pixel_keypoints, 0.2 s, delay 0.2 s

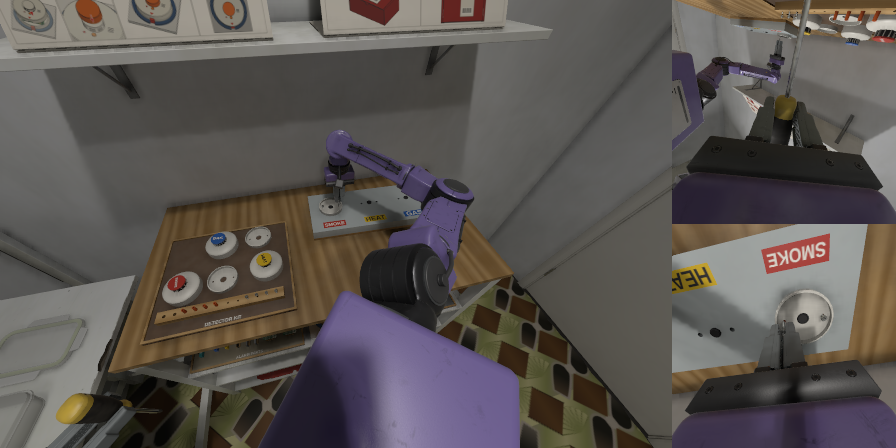R 10 -97 817, 0 65 76, -98 14 -12, 8. L -344 288 348, 46 -63 62, -89 -34 30, 29. Base. Head -62 49. Camera 646, 0 -66 -76

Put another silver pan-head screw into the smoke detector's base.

R502420506503460504499461506 L174900500275769488283780512 B500500500
